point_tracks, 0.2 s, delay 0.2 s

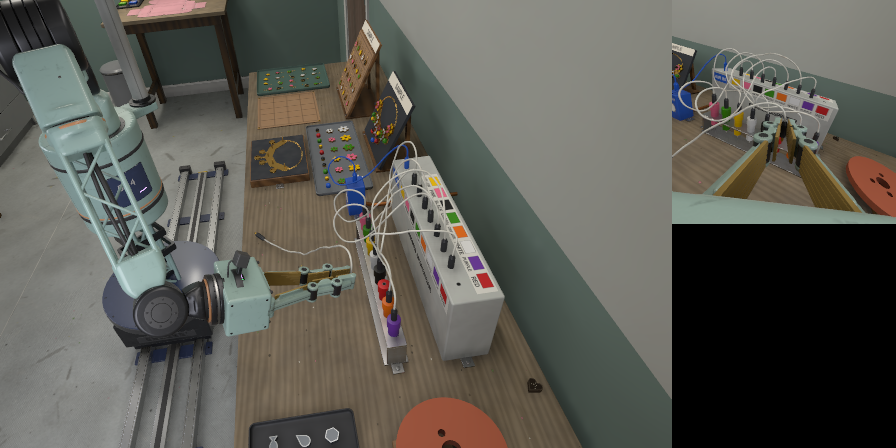R 12 109 885, 91 -10 41, 40 52 -76, 11. Camera 844, -7 -75 -66
0: (283.3, 286.9, 0.836)
1: (337.7, 272.9, 0.897)
2: (344.1, 282.4, 0.873)

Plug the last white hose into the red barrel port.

0: (314.6, 283.0, 0.883)
1: (369.1, 268.6, 0.922)
2: (372.7, 275.4, 0.907)
